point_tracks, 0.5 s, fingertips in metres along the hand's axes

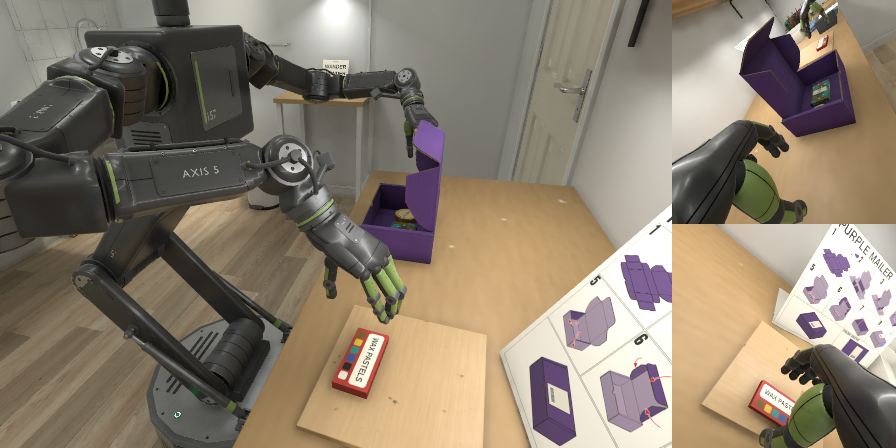R 35 108 567, 1 88 48, 93 17 -32, 72, tips 15 3 124, 21 90 126, 4 90 126, -13 91 121, -27 92 108. L 222 -192 1079, 5 96 29, -18 -28 94, 63, tips 15 -8 124, 23 -86 125, 6 -86 125, -10 -40 67, -21 -39 60. Base. Camera 1241, -1 -88 -48
0: (361.2, 224.9, 0.509)
1: (329.8, 289.6, 0.581)
2: (390.1, 304.0, 0.552)
3 thumb: (0.015, 0.003, 0.124)
4 index: (0.021, 0.090, 0.126)
5 middle: (0.004, 0.090, 0.126)
6 ring: (-0.013, 0.091, 0.121)
7 little: (-0.027, 0.092, 0.108)
10: (415.1, 109.0, 1.044)
11: (409.3, 152.4, 1.118)
12: (420.7, 155.6, 1.040)
13 thumb: (0.015, -0.008, 0.124)
14 index: (0.023, -0.086, 0.125)
15 middle: (0.006, -0.086, 0.125)
16 ring: (-0.010, -0.040, 0.067)
17 little: (-0.021, -0.039, 0.060)
base: (0.000, 0.000, 0.000)

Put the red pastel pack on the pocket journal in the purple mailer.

0: (366.8, 263.9, 0.484)
1: (334.0, 326.4, 0.557)
2: (397.2, 344.1, 0.526)
3 thumb: (0.015, 0.003, 0.125)
5 middle: (0.004, 0.090, 0.125)
6 ring: (-0.013, 0.090, 0.121)
7 little: (-0.028, 0.092, 0.108)
10: (415.1, 109.0, 1.044)
11: (409.3, 152.4, 1.118)
12: (420.6, 155.6, 1.040)
13 thumb: (0.014, -0.007, 0.124)
14 index: (0.023, -0.087, 0.125)
16 ring: (-0.010, -0.040, 0.066)
